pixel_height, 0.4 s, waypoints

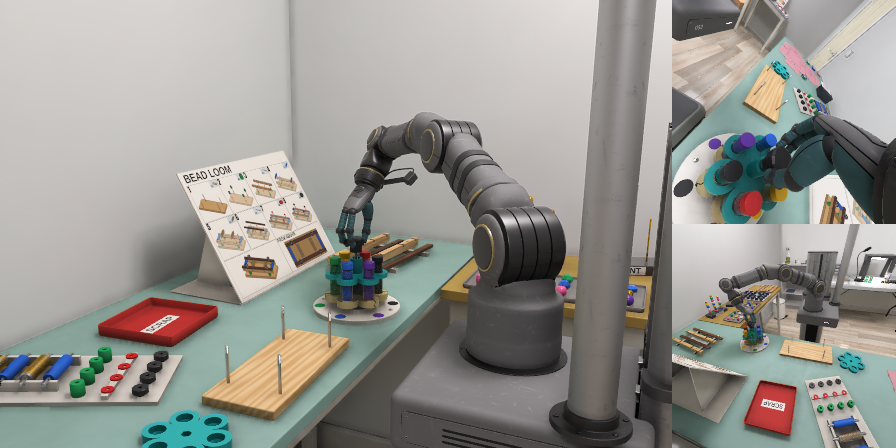R 41 350 1319, 0 100 0, -68 0 -74, 29, tips 12 18 104, 18 58 105, 3 60 105. Base. Camera 501, 0 23 97, 100 1 0

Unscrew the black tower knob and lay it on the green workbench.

R349231172500503500485t501514497i500492498m500494498 B500500500
